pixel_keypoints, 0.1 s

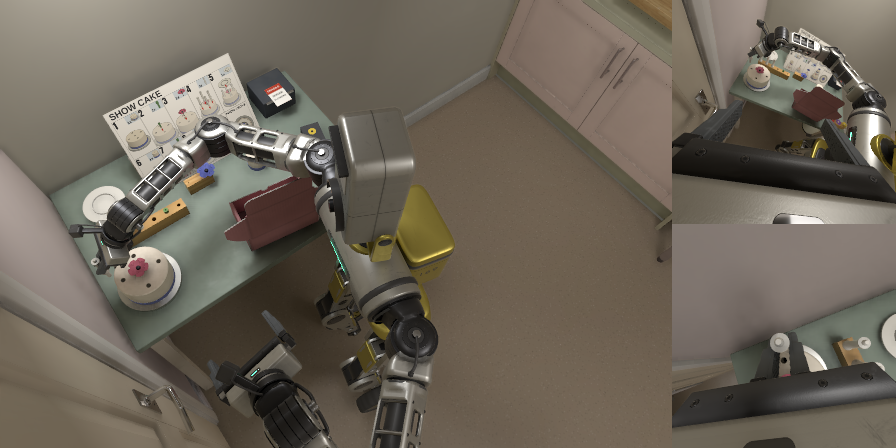R -584 105 1275, -54 59 59, -45 -80 39, 14. L -158 200 865, -47 -35 81, 73 -67 14, 110. Base. Camera 1360, 2 -45 -89

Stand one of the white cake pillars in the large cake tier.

R282521501270569502267556500 B500500500
